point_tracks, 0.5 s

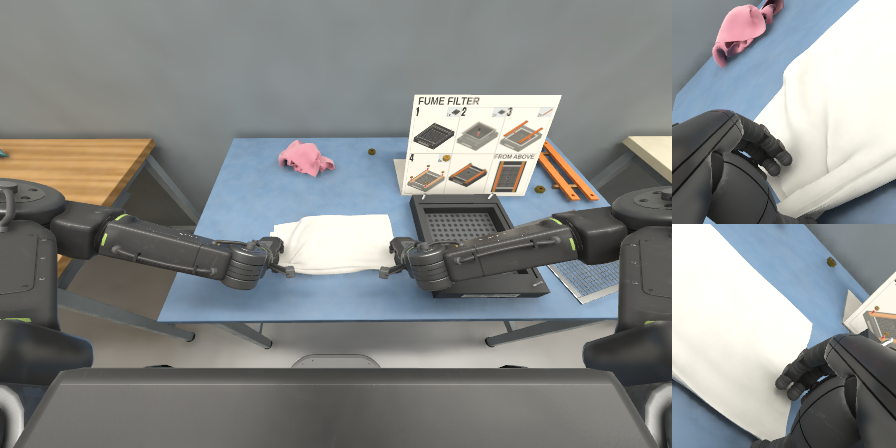R 161 98 610, 0 57 82, 0 -82 57, 44, tips 13 11 105, 18 68 106, 3 67 105, -11 68 102, -24 70 92. L -157 98 610, -1 57 82, 0 82 -57, 44, tips 13 -11 104, 18 -68 105, 3 -68 105, -11 -68 102, -23 -70 92. Base. Head 0 55. Camera 580, 0 -57 -82
0: (405.3, 236.1, 0.511)
1: (396.0, 270.2, 0.592)
2: (392.3, 248.7, 0.628)
3: (0.013, 0.011, 0.105)
4: (0.018, 0.068, 0.106)
5: (0.003, 0.067, 0.105)
6: (-0.011, 0.068, 0.102)
7: (-0.024, 0.070, 0.092)
10: (266.4, 235.8, 0.512)
11: (275.5, 270.0, 0.592)
12: (278.9, 248.5, 0.629)
13: (0.013, -0.011, 0.104)
14: (0.018, -0.068, 0.105)
15: (0.003, -0.068, 0.105)
16: (-0.011, -0.068, 0.102)
17: (-0.023, -0.070, 0.092)
base: (0.000, 0.000, 0.000)
head: (0.001, 0.960)

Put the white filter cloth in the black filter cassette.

0: (409.9, 224.5, 0.480)
1: (399.4, 262.1, 0.560)
2: (395.4, 240.0, 0.597)
3: (0.013, 0.010, 0.105)
6: (-0.010, 0.068, 0.102)
7: (-0.023, 0.070, 0.092)
10: (262.0, 224.0, 0.481)
11: (272.2, 261.9, 0.561)
12: (276.0, 239.7, 0.598)
14: (0.018, -0.068, 0.106)
16: (-0.011, -0.067, 0.102)
